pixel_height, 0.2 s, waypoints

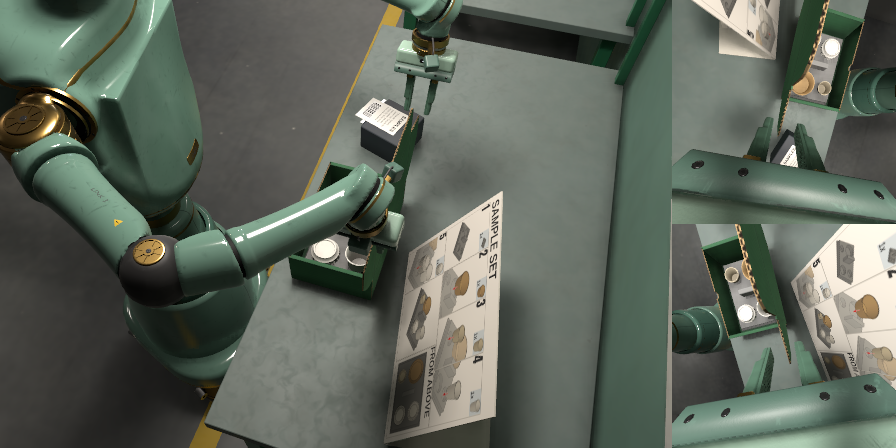R 42 872 550, 8 97 25, 94 0 -34, 30. L 150 874 878, -9 96 -25, -95 -1 31, 30. Base. Camera 1155, -1 83 56, 100 2 0

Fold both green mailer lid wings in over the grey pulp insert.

R370243276499497500500 L419109272500501499500 B500500501
